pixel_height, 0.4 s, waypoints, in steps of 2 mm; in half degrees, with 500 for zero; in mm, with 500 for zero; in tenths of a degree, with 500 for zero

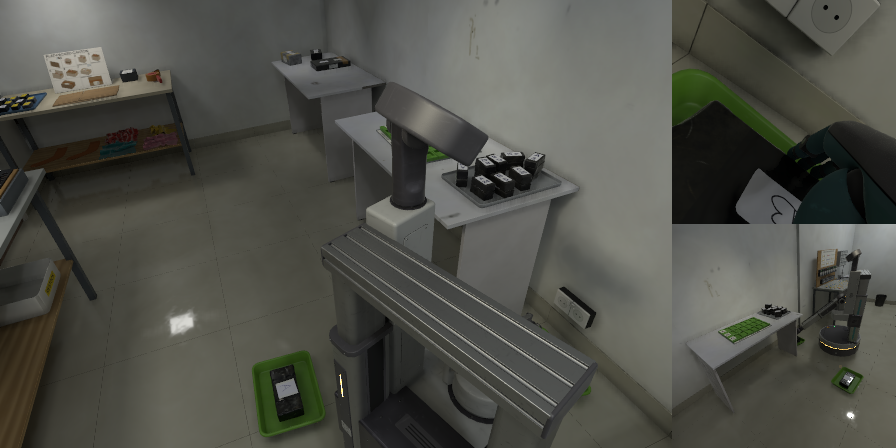R 748 1488 1092, 0 100 0, 99 0 16, 93, tips 15 -15 120, 21 108 117, 4 107 122, -13 108 118, -28 97 101. Base. Camera 1587, -4 57 82, 100 8 0

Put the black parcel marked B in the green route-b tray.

R539355045500500500499t498515502i500490503m500493501r500493502l500500500 B500500500
